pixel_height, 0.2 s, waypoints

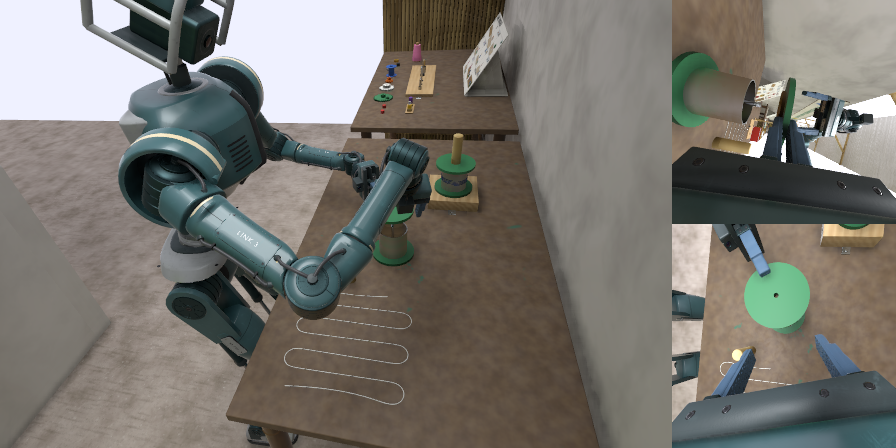R 92 564 737, -4 92 40, 100 1 8, 84. L 69 621 881, 33 0 -95, 1 -100 0, 7. Base. Camera 765, -6 62 78, 100 9 0

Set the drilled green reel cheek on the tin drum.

R397212201 L383204129500500500494 B500500500
